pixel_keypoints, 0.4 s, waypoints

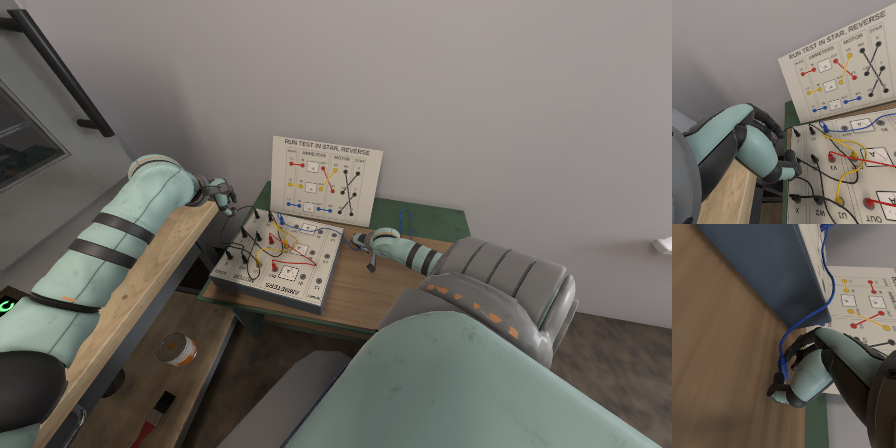R 96 88 835, 19 42 89, -75 -52 41, 9, tips 14 24 90, 16 55 92, 5 36 62. L -252 -42 563, 25 58 78, 24 74 -63, 11, tips 14 -22 90, 14 -57 92, 6 -36 62. Base. Head -46 46. Camera 698, 5 -66 -75

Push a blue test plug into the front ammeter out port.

R521515498527535501523531496t501504500i500495500m500500500 L366420500399478504400469496t500500500i500500500m500500500 E500500
